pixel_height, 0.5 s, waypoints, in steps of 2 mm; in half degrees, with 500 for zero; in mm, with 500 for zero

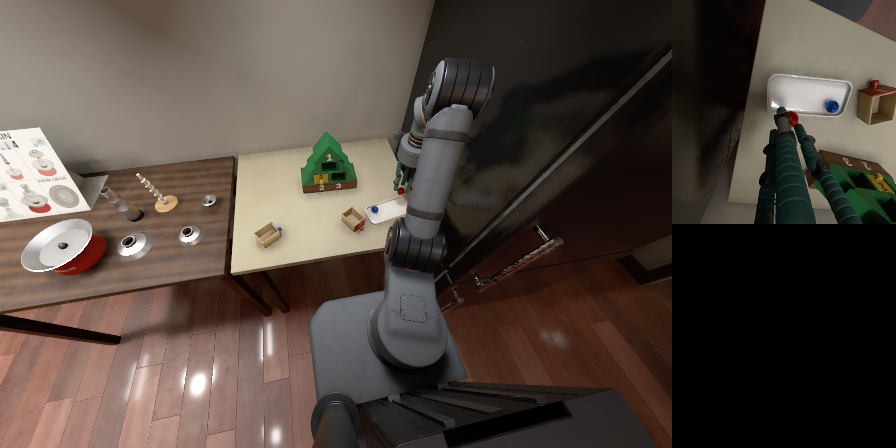R 245 651 589, 0 100 1, -34 0 -94, 32. Camera 1541, 0 84 54, 100 0 0

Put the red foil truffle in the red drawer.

R355201455499507499499
